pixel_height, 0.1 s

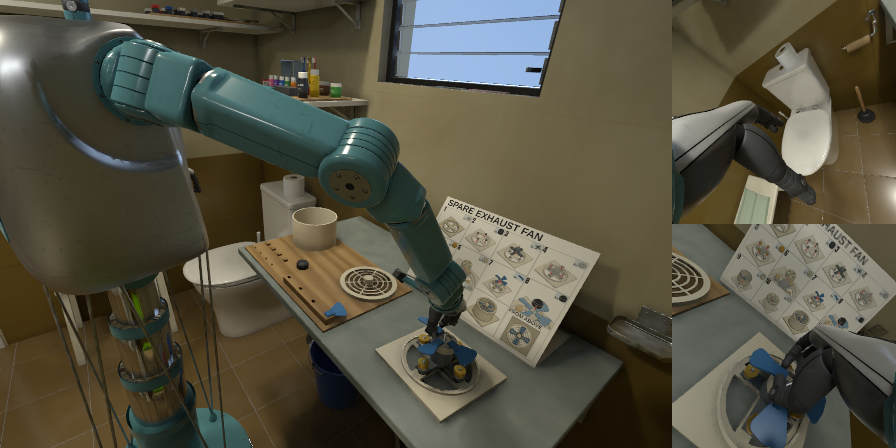R 253 536 601, -10 99 7, 80 4 60, 6, tips 18 31 107, 18 60 108, 7 45 63. L -540 470 1222, 0 100 0, -28 0 -96, 96, tips 15 12 123, 21 -106 124, 4 -106 125. Base. Camera 627, 2 42 91, 100 -4 0

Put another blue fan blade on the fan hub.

R437330089500500500494t500510494i502490495m500501499
